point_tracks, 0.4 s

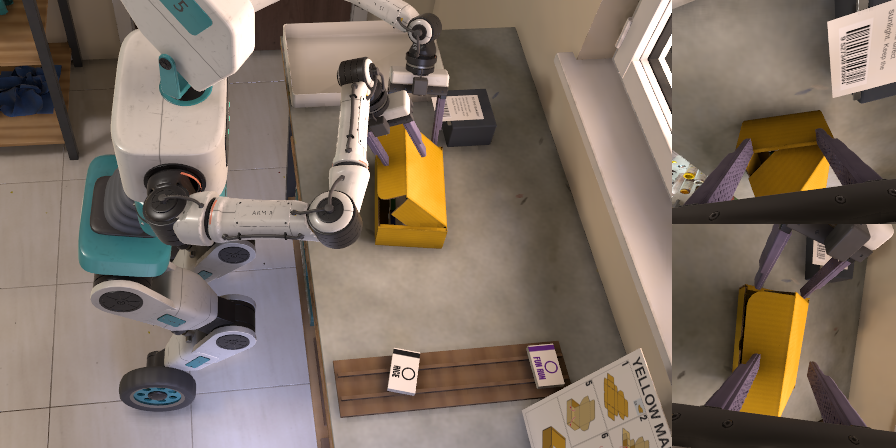R 143 -149 1828, 40 52 76, 92 -20 -35, 72. L 174 -196 1990, -7 88 47, 100 6 5, 96. Base. Camera 1613, 7 -55 -83
0: (382.0, 118.6, 1.737)
1: (381.8, 157.8, 1.844)
2: (422.8, 148.1, 1.812)
10: (416.3, 88.8, 1.934)
11: (434.9, 139.9, 1.993)
12: (385.3, 136.7, 1.987)
base: (0.000, 0.000, 0.000)

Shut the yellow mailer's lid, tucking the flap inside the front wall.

0: (396.3, 132.7, 1.772)
1: (386.3, 170.0, 1.879)
2: (428.0, 164.5, 1.858)
10: (415.3, 93.9, 1.945)
11: (433.7, 143.9, 2.007)
12: (384.3, 140.9, 2.001)
